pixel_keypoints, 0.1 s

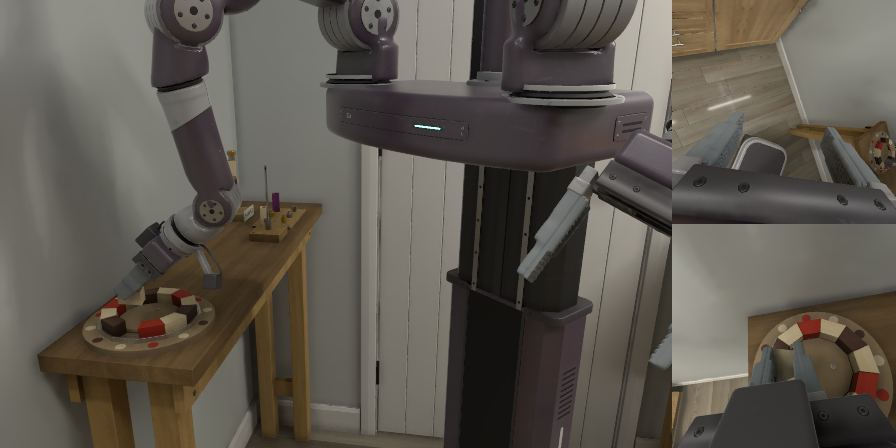R -343 103 920, -73 61 32, 17 -30 94, 24. L 190 60 406, -56 82 10, -69 -53 49, 94. Base. Camera 463, -1 -95 -30

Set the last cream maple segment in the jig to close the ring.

R333549474284618487291611463 L855417500690555500833695500 B500500500
